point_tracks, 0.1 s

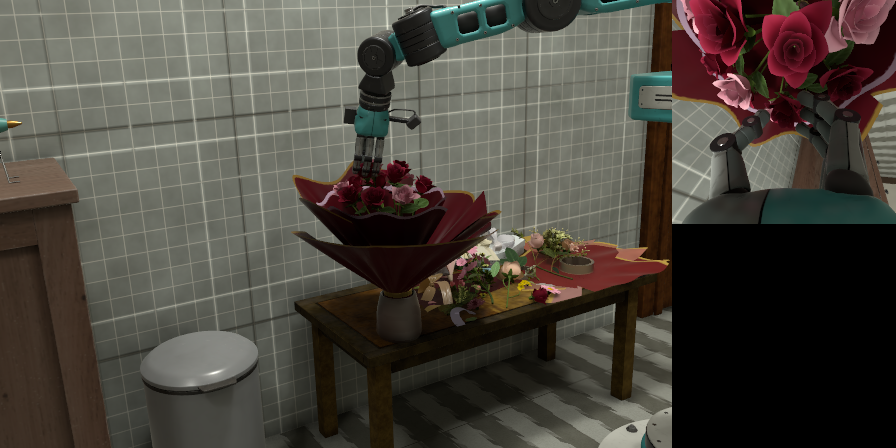R 58 -120 1293, -11 85 52, -1 52 -85, 31, tips 0 -23 121, 19 20 123, 0 23 123, -19 19 123. Camera 604, -6 -97 -25
0: (372.7, 106.9, 1.230)
1: (363.8, 157.7, 1.315)
2: (364.6, 169.0, 1.271)
3: (0.000, -0.023, 0.121)
4: (0.019, 0.020, 0.123)
5: (0.000, 0.023, 0.123)
6: (-0.019, 0.019, 0.123)

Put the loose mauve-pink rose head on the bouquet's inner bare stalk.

0: (372.2, 102.7, 1.227)
1: (363.3, 153.8, 1.312)
2: (364.1, 165.2, 1.267)
4: (0.019, 0.021, 0.123)
5: (0.000, 0.024, 0.123)
6: (-0.019, 0.020, 0.123)
